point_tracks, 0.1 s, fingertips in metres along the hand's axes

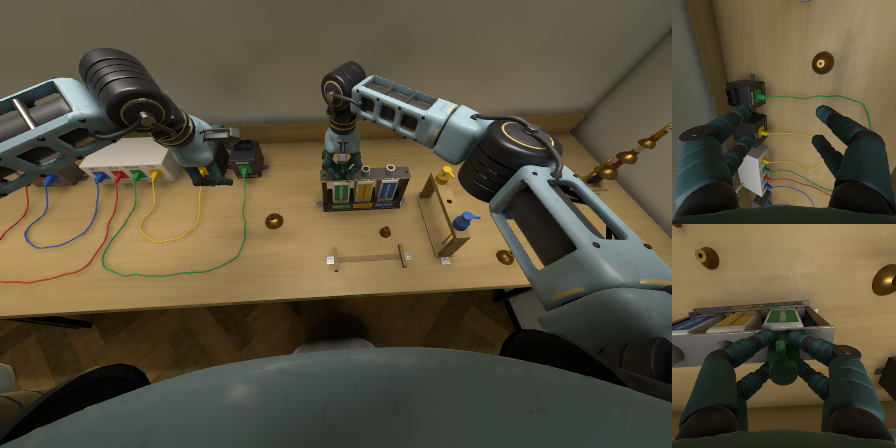R 14 -147 616, -1 53 85, -100 0 0, 12, tips 20 -17 130, 19 12 129, -19 16 130, -19 -13 129. L -255 -133 491, -2 11 99, 5 99 -11, 66, tips 19 41 131, 19 -42 131, -19 -42 131, -19 41 131. Base. Camera 597, 0 -53 -85
0: (341.6, 131.5, 0.514)
1: (346.1, 169.6, 0.617)
2: (334.4, 169.5, 0.616)
3 thumb: (0.020, -0.017, 0.130)
4 index: (0.019, 0.012, 0.129)
5 middle: (-0.019, 0.016, 0.130)
6 ring: (-0.019, -0.013, 0.129)
10: (182.7, 134.7, 0.371)
11: (218.5, 181.6, 0.486)
12: (218.7, 143.7, 0.496)
13 thumb: (0.019, 0.041, 0.131)
14 index: (0.019, -0.042, 0.131)
15 middle: (-0.019, -0.042, 0.131)
16 ring: (-0.019, 0.041, 0.131)
base: (0.000, 0.000, 0.000)

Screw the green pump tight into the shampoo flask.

0: (341.7, 126.0, 0.501)
1: (354.1, 164.7, 0.606)
2: (326.4, 167.1, 0.601)
3 thumb: (0.019, -0.034, 0.131)
4 index: (0.019, 0.040, 0.130)
5 middle: (-0.019, 0.034, 0.130)
6 ring: (-0.019, -0.040, 0.130)
10: (182.4, 134.9, 0.371)
11: (218.4, 181.6, 0.485)
12: (218.5, 143.9, 0.495)
13 thumb: (0.019, 0.042, 0.132)
15 middle: (-0.019, -0.041, 0.131)
base: (0.000, 0.000, 0.001)
